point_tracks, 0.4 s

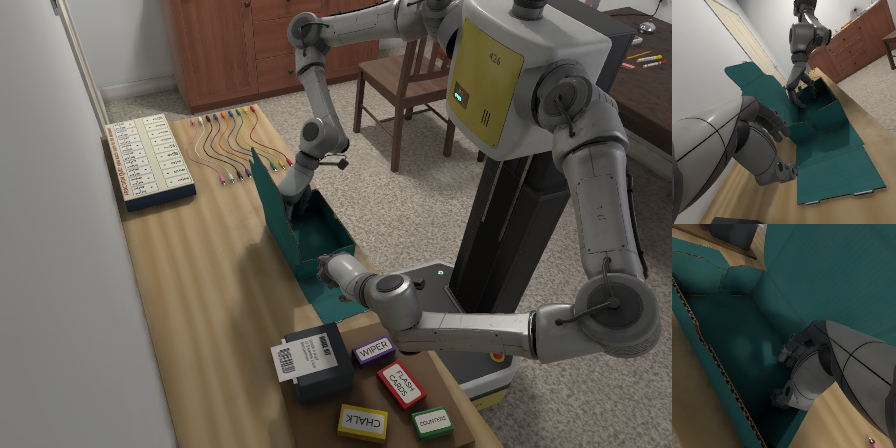R -112 -17 1292, -9 70 71, -60 53 -60, 45, tips 13 18 134, 25 79 135, 7 79 135, -10 44 71. L 1 131 1044, -27 44 85, 56 80 -24, 45, tips 14 -20 134, 26 -81 135, 7 -81 136, -11 -44 71. Base. Camera 911, 3 -72 -69
0: (294.3, 182.7, 1.207)
1: (300.9, 210.6, 1.311)
2: (285.1, 223.1, 1.272)
3: (0.013, 0.018, 0.134)
4: (0.025, 0.079, 0.135)
5: (0.007, 0.079, 0.135)
6: (-0.010, 0.044, 0.071)
10: (352.1, 262.4, 0.941)
11: (343.6, 295.6, 1.036)
12: (327.0, 270.9, 1.051)
13: (0.014, -0.020, 0.134)
14: (0.026, -0.081, 0.135)
15: (0.007, -0.081, 0.136)
16: (-0.011, -0.044, 0.071)
base: (0.000, 0.000, 0.000)

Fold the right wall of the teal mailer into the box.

0: (293.8, 180.7, 1.214)
1: (300.5, 208.7, 1.318)
2: (284.7, 221.0, 1.279)
3: (0.013, 0.021, 0.134)
4: (0.025, 0.081, 0.136)
5: (0.007, 0.082, 0.135)
6: (-0.011, 0.044, 0.071)
10: (355.0, 264.2, 0.948)
11: (346.1, 297.5, 1.042)
12: (329.2, 273.2, 1.057)
13: (0.014, -0.019, 0.134)
15: (0.007, -0.081, 0.135)
16: (-0.011, -0.044, 0.072)
